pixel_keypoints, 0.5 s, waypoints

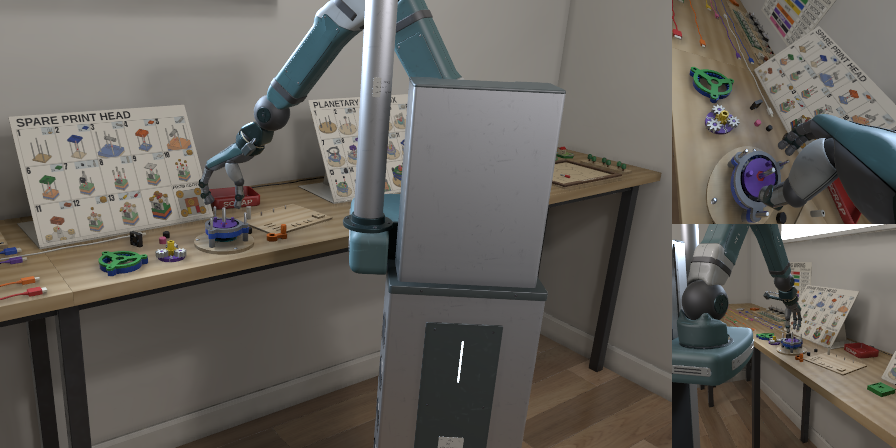R -253 -53 1500, -4 94 33, -92 -16 35, 58, tips 15 10 124, 24 83 125, 7 84 125. Base. Camera 558, 4 -94 -33

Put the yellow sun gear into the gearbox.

R360384469372466475352462465t500513500i500483500m500483500 B500500500
